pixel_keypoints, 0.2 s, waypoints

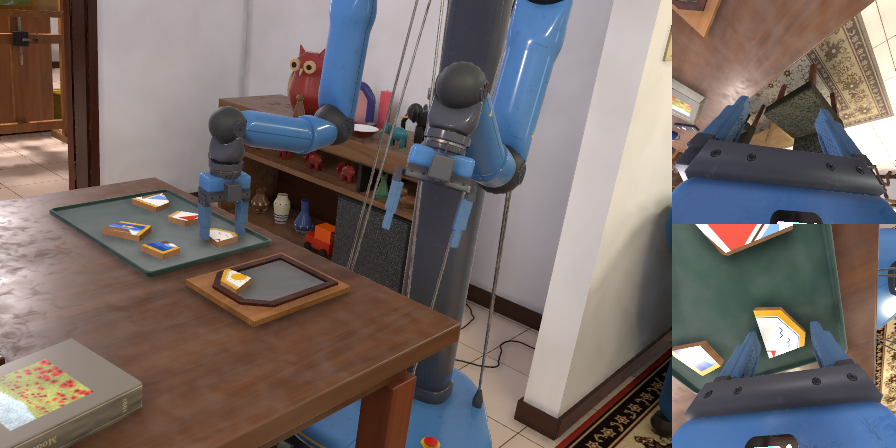R -237 13 1449, -10 93 34, 81 -12 57, 71. L 129 10 1049, -27 96 4, 96 27 -3, 94. Base. Camera 558, 10 -93 -34

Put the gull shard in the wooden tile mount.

R389428500372512505401507496 B500500500
